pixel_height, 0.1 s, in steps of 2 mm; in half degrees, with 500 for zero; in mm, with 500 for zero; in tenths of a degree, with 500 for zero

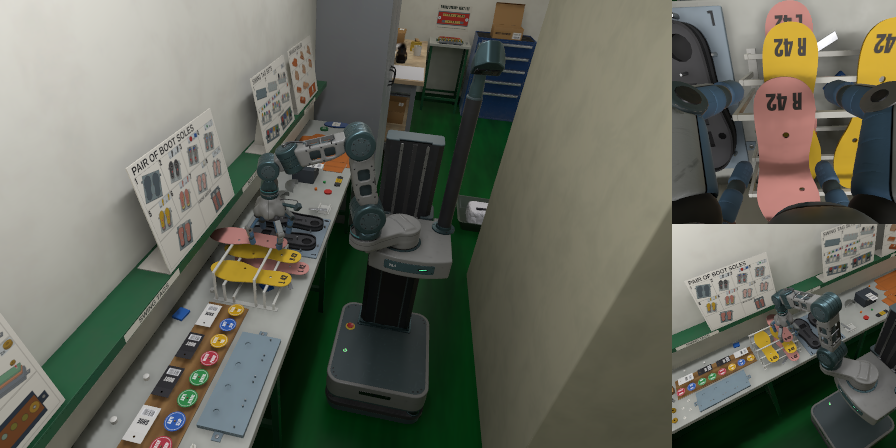R -179 856 1169, -1 100 0, -85 0 -52, 112, tips 0 -66 157, 66 0 157, 0 65 157, -66 0 157. Base. Camera 1855, 3 56 83, 100 -5 0

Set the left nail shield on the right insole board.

R271235502500500500509t500495500i505500500m500505500r495500500 B500500500
